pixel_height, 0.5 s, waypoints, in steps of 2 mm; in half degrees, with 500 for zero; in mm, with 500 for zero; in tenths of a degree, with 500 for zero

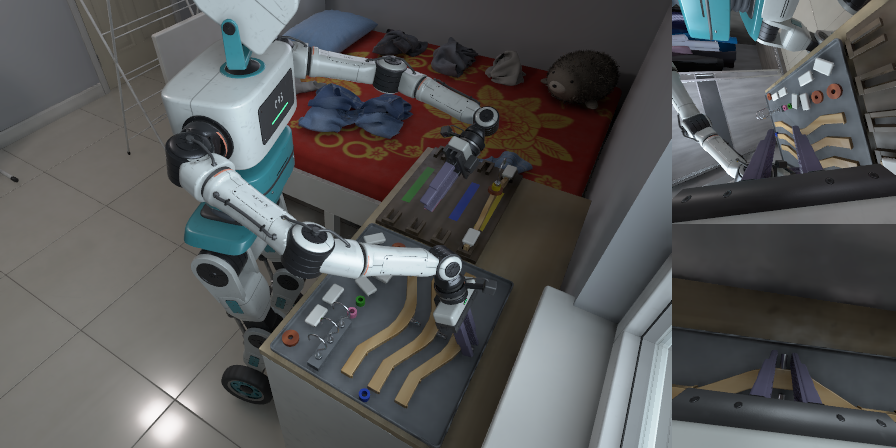R 300 972 568, 34 91 -22, -54 0 -84, 24. L 222 789 870, -59 55 -59, 39 84 38, 32. Base. Camera 1772, -1 70 71, 100 2 0

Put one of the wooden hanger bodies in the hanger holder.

R469345400500500500476 L427202492 B500500500
